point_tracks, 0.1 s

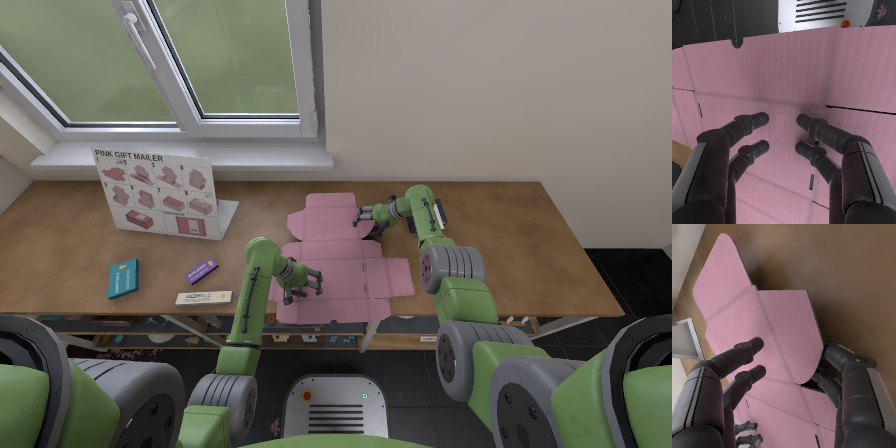R 100 4 945, -59 29 76, 76 53 38, 43, tips 18 -30 147, 18 30 147, -18 32 147, -18 -30 146. L -82 206 821, 40 52 75, -92 24 32, 29, tips 19 21 145, 18 -25 147, -18 -25 147, -18 22 146. Base. Head 0 54. Camera 1612, 0 -58 -81
0: (386.1, 213.8, 0.855)
1: (356.0, 219.5, 0.933)
2: (368.2, 228.6, 0.958)
3: (0.018, -0.030, 0.147)
4: (0.018, 0.030, 0.147)
5: (-0.018, 0.032, 0.147)
6: (-0.018, -0.030, 0.146)
10: (289.5, 273.0, 0.731)
11: (302.6, 288.2, 0.829)
12: (316.3, 285.7, 0.814)
13: (0.019, 0.021, 0.145)
14: (0.018, -0.025, 0.147)
15: (-0.018, -0.025, 0.147)
16: (-0.018, 0.022, 0.146)
base: (0.000, 0.000, 0.000)
head: (0.001, 0.949)

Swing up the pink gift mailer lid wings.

0: (387.1, 211.0, 0.847)
1: (355.7, 218.9, 0.918)
2: (368.3, 224.8, 0.951)
3: (0.018, -0.030, 0.146)
5: (-0.018, 0.027, 0.146)
6: (-0.018, -0.030, 0.147)
10: (290.3, 275.0, 0.737)
11: (302.0, 290.2, 0.837)
12: (318.5, 287.1, 0.818)
13: (0.019, 0.031, 0.149)
16: (-0.018, 0.031, 0.148)
